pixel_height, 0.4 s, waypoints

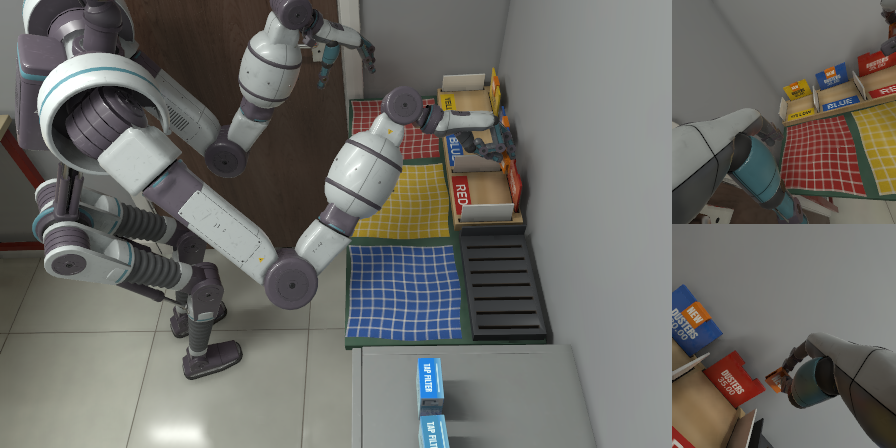R 282 940 908, 46 81 -37, 89 -44 13, 0, tips 25 73 143, 31 99 156, 7 51 80. L -46 923 1239, 0 100 0, -91 0 -41, 119, tips 21 14 152, 30 -130 154, 6 -130 154. Base. Camera 1125, -6 78 62, 100 8 0

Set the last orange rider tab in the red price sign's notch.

R496157176499518500500t500505497i499496500m500500500 L345074202500500500500
